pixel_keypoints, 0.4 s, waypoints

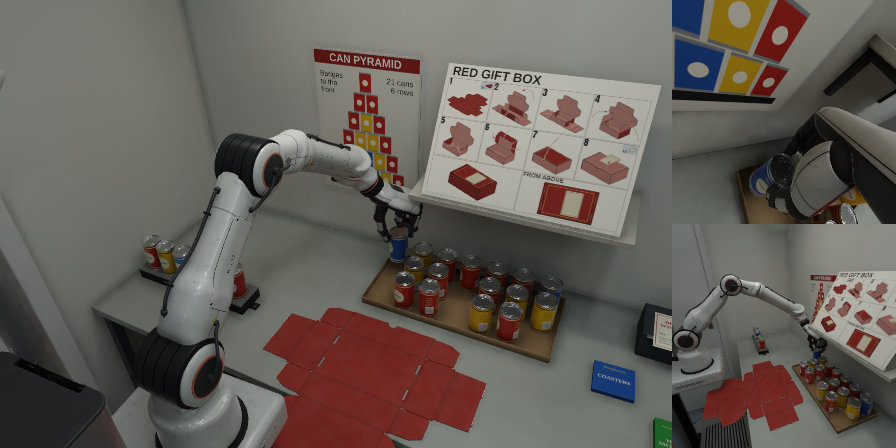R 176 28 1470, 7 81 58, 97 -20 17, 27, tips 22 34 176, 21 101 177, 9 63 90, -14 60 80, -31 59 72. Base. Camera 1011, -6 -81 -58

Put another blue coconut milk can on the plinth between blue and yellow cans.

R527433499523490499534486499t503531492i505470492m500501499r499502499l501500500 B500500500
